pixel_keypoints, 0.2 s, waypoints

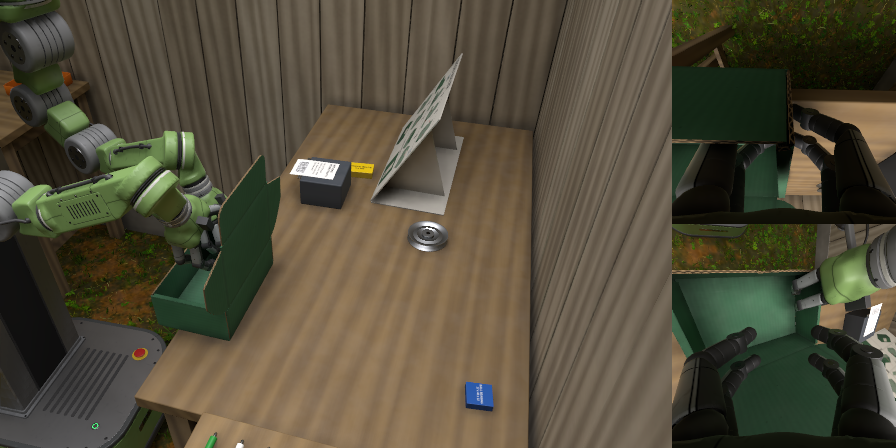R -249 36 1099, 16 37 91, 26 -91 32, 61, tips 18 -38 147, 18 38 147, -18 38 146, -18 -37 147. L -242 50 1283, 33 80 50, 27 -59 76, 6, tips 18 11 143, 18 -11 143, -18 -11 144, -18 10 143. Base. Camera 1640, 0 -79 -61

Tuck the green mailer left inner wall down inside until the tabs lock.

R362490533386526546394468524t500500500i500500500m500500500r500499500 L372470501395529500392537504t500499500i500502500m500505498r500496499 B500500500
